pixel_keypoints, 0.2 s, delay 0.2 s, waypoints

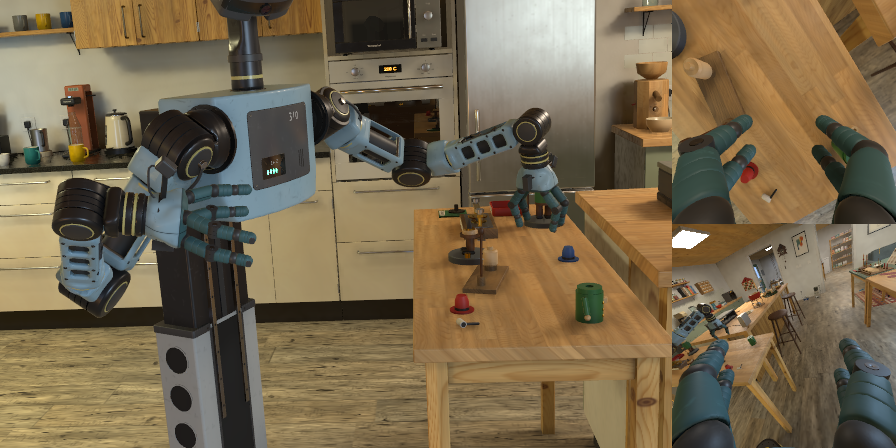R -131 -1 1115, 97 8 21, 13 52 -84, 112, tips 19 -66 131, 19 66 131, -19 66 131, -19 -66 131. L 456 -8 1767, 18 91 39, 75 13 -65, 65, tips 19 41 131, 19 -41 131, -19 -40 131, -19 40 131. Base. Camera 599, -7 -97 -22

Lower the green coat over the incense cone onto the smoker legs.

R319487500404463500408536500 L713429465737511460699503466t500500500i500500500m500500500r500500500 B500500500
